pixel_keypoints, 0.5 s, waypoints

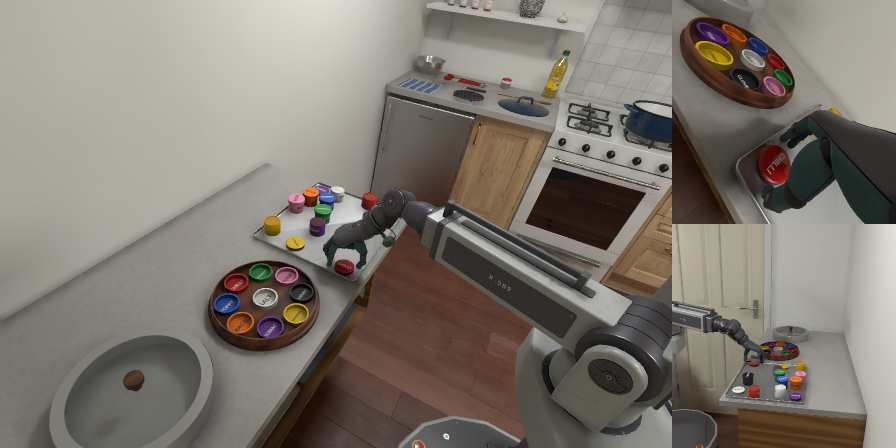R 23 104 1001, -9 80 60, -99 -14 4, 64, tips 15 8 122, 24 87 123, 6 87 123, -9 31 79, -18 32 70. Camera 1565, 9 -80 -60

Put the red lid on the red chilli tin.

R512506504521561504494555504t500505500i500495500m500495500r500500499l500500501
